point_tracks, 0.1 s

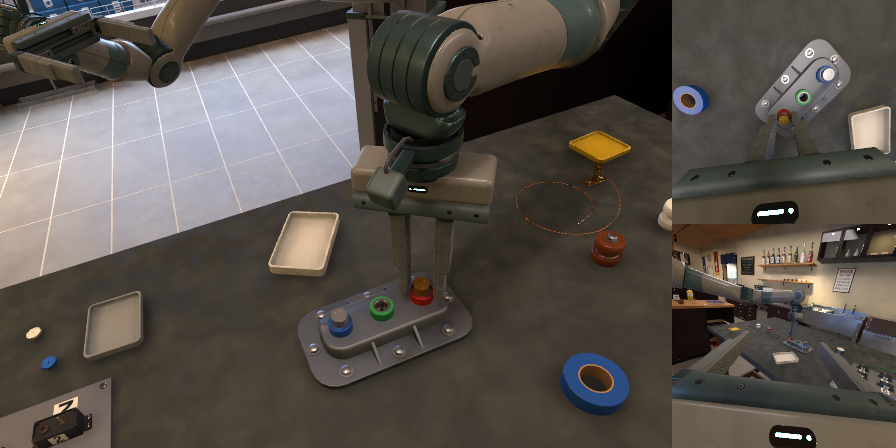R -335 -255 693, 86 31 -40, -50 63 -60, 128. L 100 66 535, 12 75 65, -94 -13 32, 29. Camera 465, -11 -75 -65
0: (60.9, 40.9, 0.741)
1: (147.8, 33.9, 0.737)
2: (69.6, 74.3, 0.648)
10: (421.4, 199.1, 0.457)
11: (400.3, 277.0, 0.543)
12: (442.4, 284.0, 0.527)

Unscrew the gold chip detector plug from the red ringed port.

0: (60.9, 41.0, 0.741)
1: (147.7, 34.1, 0.737)
2: (69.5, 74.4, 0.649)
10: (422.8, 198.4, 0.456)
11: (406.5, 268.9, 0.550)
12: (437.2, 291.9, 0.519)
